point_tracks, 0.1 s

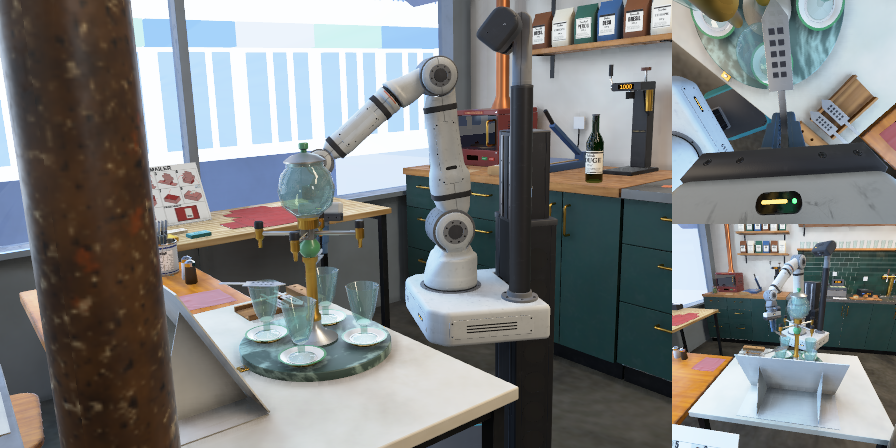R -38 65 1571, 1 100 3, -98 1 19, 9. Base. Camera 557, -5 -98 -20
0: (319.7, 202.0, 1.567)
1: (325.7, 248.0, 1.568)
2: (314.9, 248.0, 1.574)
base: (0.000, 0.000, 0.000)

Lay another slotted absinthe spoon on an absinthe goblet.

0: (328.2, 204.2, 1.556)
1: (332.5, 250.5, 1.558)
2: (325.0, 250.5, 1.562)
